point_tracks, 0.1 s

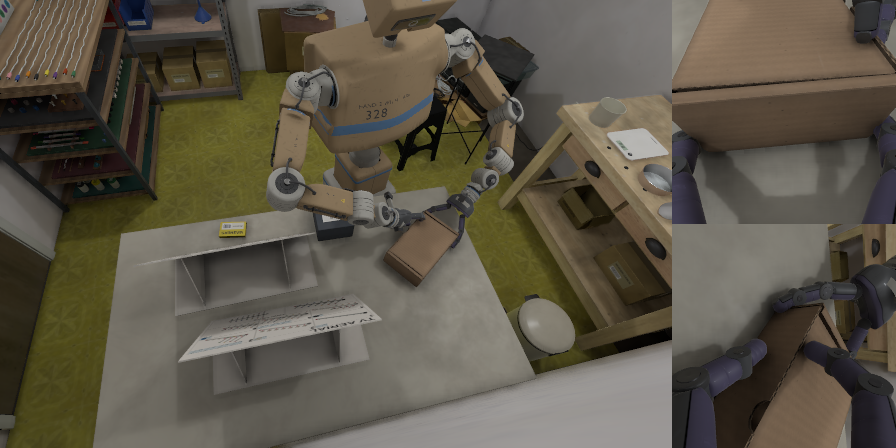R 257 -8 1093, 63 6 77, 75 -30 -59, 30, tips 0 -22 146, 0 24 147. L 350 24 1129, -65 76 8, -69 -63 34, 126, tips 0 78 144, 0 -70 147. Base. Camera 973, 6 -52 -85
0: (394.6, 217.7, 1.000)
1: (405.6, 222.7, 1.108)
2: (419.0, 218.1, 1.079)
3: (0.000, -0.022, 0.146)
4: (0.000, 0.024, 0.147)
10: (460.5, 203.4, 1.119)
11: (420.2, 216.7, 1.154)
12: (454.2, 243.9, 1.104)
13: (0.000, 0.078, 0.144)
14: (0.000, -0.070, 0.147)
base: (0.000, 0.000, 0.000)

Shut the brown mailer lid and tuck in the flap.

0: (394.5, 217.8, 1.001)
1: (407.7, 222.1, 1.103)
2: (416.5, 219.0, 1.084)
4: (0.000, 0.017, 0.145)
10: (460.5, 203.5, 1.119)
11: (421.1, 217.4, 1.152)
12: (452.9, 243.1, 1.106)
13: (0.000, 0.070, 0.147)
14: (0.000, -0.054, 0.151)
